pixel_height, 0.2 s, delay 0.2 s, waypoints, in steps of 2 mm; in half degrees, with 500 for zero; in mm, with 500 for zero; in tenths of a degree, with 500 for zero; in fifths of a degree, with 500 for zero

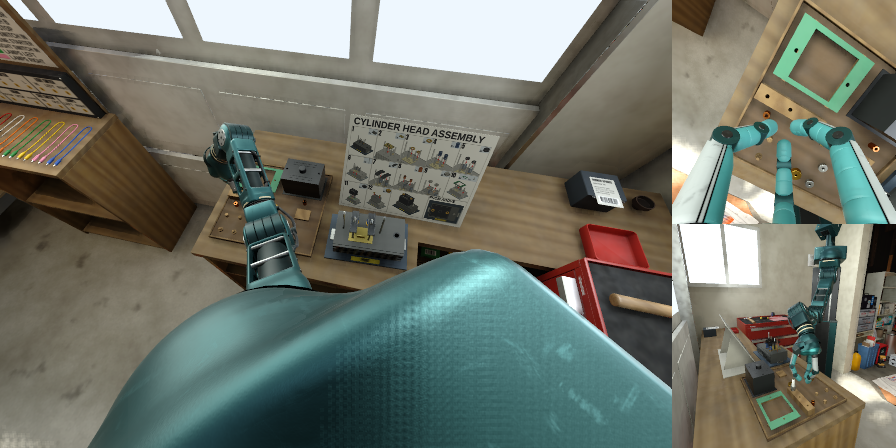R -317 645 500, -6 99 13, 98 9 -18, 19, tips 0 -18 152, 15 9 152, -15 9 153. Base. Head -39 61. Camera 1620, 0 88 48, 100 0 0

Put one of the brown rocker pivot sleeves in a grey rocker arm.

R230189479489539499500t500500500i500500500m500500500 B500500501 E503500
